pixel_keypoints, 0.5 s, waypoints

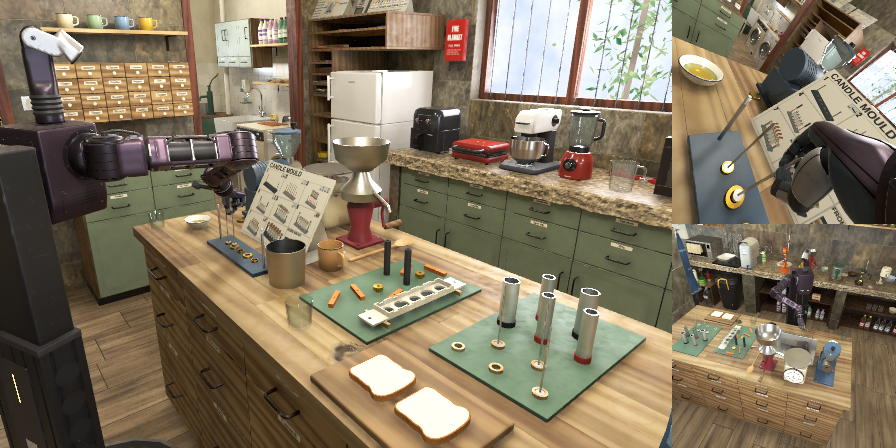R -352 -35 1610, 3 91 41, 32 -40 86, 0, tips 15 32 90, 16 44 92, 6 37 55, -9 35 49, -18 34 45. Base. Camera 1537, -1 -94 -33

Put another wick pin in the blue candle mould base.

R393435500395487497400482503t501504498i500497498m500500500r500499501l500500500 B500500500
